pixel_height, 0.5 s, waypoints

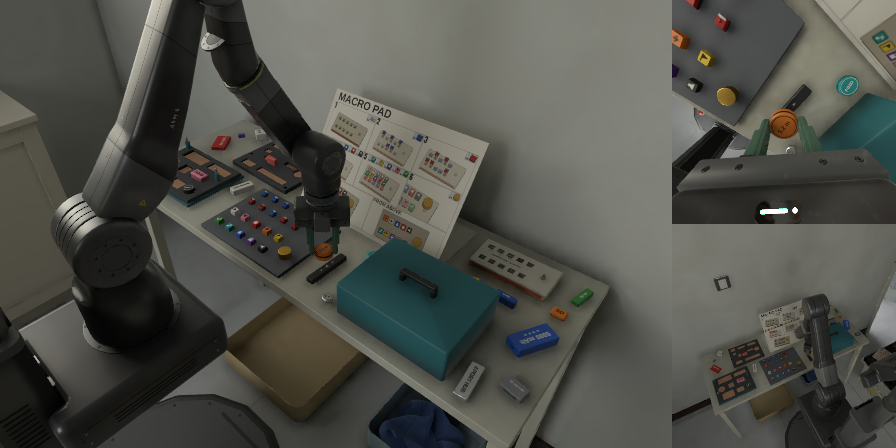R -33 690 790, 0 100 -1, 100 0 2, 39. Base. Camera 759, -1 62 78, 100 1 0

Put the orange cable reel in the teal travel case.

R284217081500511500490 B500500500
